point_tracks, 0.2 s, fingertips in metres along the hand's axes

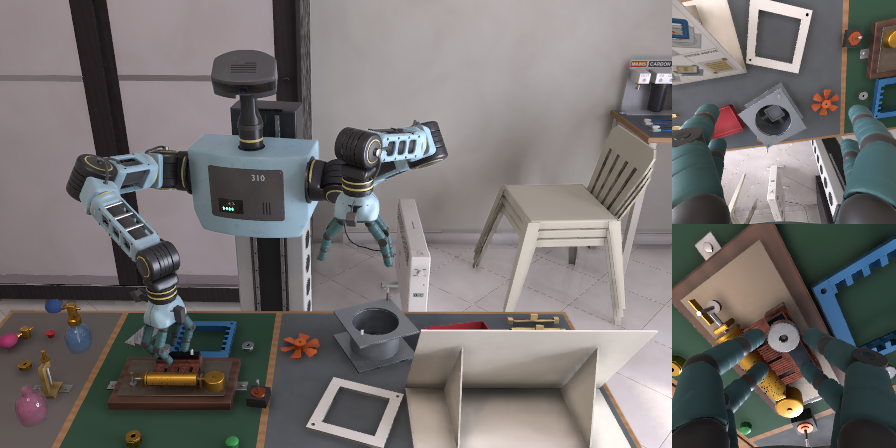R -358 271 1361, -1 89 45, 51 -38 77, 33, tips 19 -25 131, 19 25 131, -19 24 131, -19 -24 131. L 40 58 1251, 0 89 45, -99 -8 15, 112, tips 19 66 131, 19 -66 131, -19 -66 131, -19 66 131. Base. Camera 1733, 0 -89 -45
0: (162.8, 301.9, 1.307)
1: (160.4, 355.2, 1.340)
2: (177.9, 342.1, 1.381)
3 thumb: (0.019, -0.025, 0.131)
4 index: (0.019, 0.025, 0.131)
5 middle: (-0.019, 0.024, 0.131)
6 ring: (-0.019, -0.024, 0.131)
10: (356.4, 196.8, 1.197)
11: (322.6, 249.1, 1.260)
12: (388.3, 255.0, 1.241)
13 thumb: (0.019, 0.066, 0.131)
14 index: (0.019, -0.066, 0.131)
15 middle: (-0.019, -0.066, 0.131)
16 ring: (-0.019, 0.066, 0.131)
base: (0.000, 0.000, 0.000)

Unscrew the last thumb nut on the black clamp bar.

0: (157.5, 303.9, 1.300)
1: (151.7, 353.6, 1.344)
2: (176.7, 347.7, 1.363)
4 index: (0.019, 0.025, 0.130)
10: (356.3, 196.7, 1.197)
11: (322.5, 249.1, 1.261)
12: (388.3, 254.9, 1.241)
